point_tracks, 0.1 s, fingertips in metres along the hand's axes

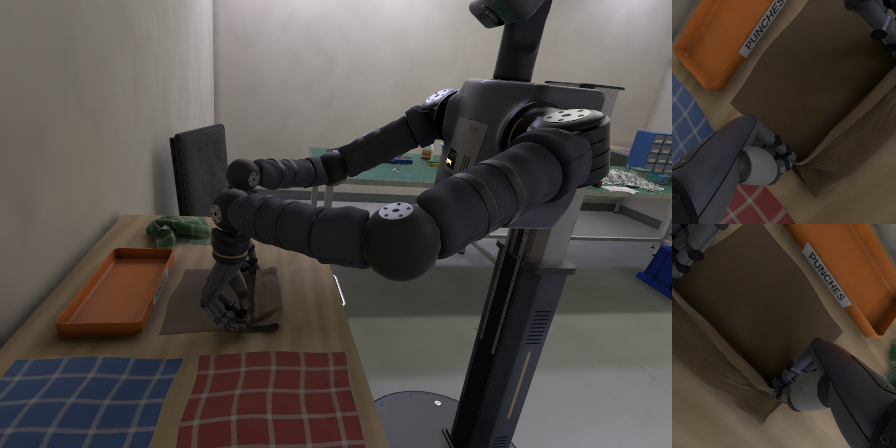R -202 102 955, 43 75 50, -83 54 -11, 0, tips 13 39 125, 22 50 125, 3 50 127, -12 47 122, -28 49 109. L -172 179 763, 46 84 30, 89 -42 -21, 0, tips 14 -46 123, 23 -52 126, 4 -45 123, -12 -47 122, -28 -49 109. Base. Camera 1279, 9 -93 -36
0: (221.2, 228.4, 0.894)
1: (253.5, 263.8, 0.956)
2: (246.3, 268.5, 0.953)
3 thumb: (0.013, 0.039, 0.125)
4 index: (0.022, 0.050, 0.125)
5 middle: (0.003, 0.050, 0.127)
6 ring: (-0.012, 0.047, 0.122)
7 little: (-0.028, 0.049, 0.109)
10: (208.9, 266.4, 0.727)
11: (248.5, 315.4, 0.761)
12: (239.7, 319.2, 0.765)
13 thumb: (0.014, -0.046, 0.123)
14 index: (0.023, -0.052, 0.126)
15 middle: (0.004, -0.045, 0.123)
16 ring: (-0.012, -0.047, 0.122)
17 little: (-0.028, -0.049, 0.109)
base: (0.000, 0.000, 0.000)

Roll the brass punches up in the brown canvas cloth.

0: (221.1, 228.1, 0.894)
1: (253.5, 263.5, 0.955)
2: (246.1, 268.3, 0.953)
3 thumb: (0.016, 0.057, 0.119)
4 index: (0.020, 0.039, 0.121)
5 middle: (0.004, 0.044, 0.123)
7 little: (-0.028, 0.050, 0.109)
10: (208.9, 266.5, 0.727)
11: (248.5, 315.4, 0.760)
12: (239.6, 319.3, 0.765)
13 thumb: (0.019, -0.074, 0.108)
14 index: (0.019, -0.029, 0.116)
15 middle: (0.005, -0.041, 0.121)
17 little: (-0.028, -0.050, 0.109)
